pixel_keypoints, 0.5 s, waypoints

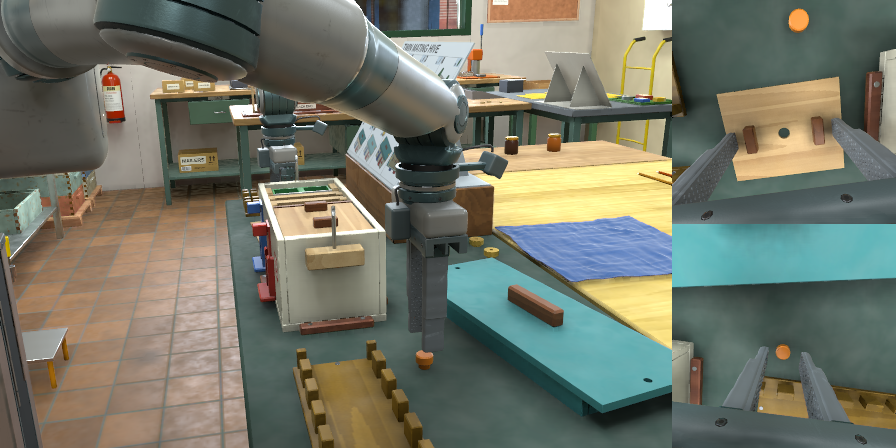R 107 128 754, 3 96 29, 19 28 -94, 41. L -108 -3 1315, 3 96 29, 25 27 -93, 124. Base. Camera 393, -3 -96 -29

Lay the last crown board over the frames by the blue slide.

R589515500 L444412501452508512443487491 B500500500
